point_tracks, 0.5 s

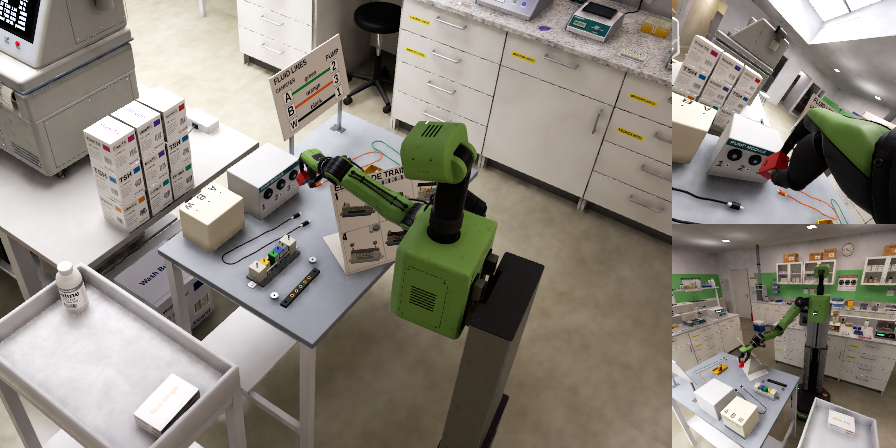R -98 -157 2293, -25 41 87, -44 -86 28, 14, tips 15 25 124, 16 64 125, 7 44 68, -10 41 61. Base. Camera 2586, 3 -73 -68
0: (312.4, 153.9, 2.188)
1: (306.0, 177.4, 2.289)
2: (301.4, 168.3, 2.298)
3: (0.015, 0.025, 0.124)
4: (0.016, 0.064, 0.125)
5: (0.007, 0.044, 0.068)
6: (-0.010, 0.041, 0.061)
base: (0.000, 0.000, 0.000)

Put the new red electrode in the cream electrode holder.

0: (286.8, 180.8, 2.130)
1: (282.6, 205.1, 2.227)
2: (278.5, 200.5, 2.232)
3: (0.015, 0.031, 0.124)
4: (0.016, 0.059, 0.124)
5: (0.006, 0.044, 0.068)
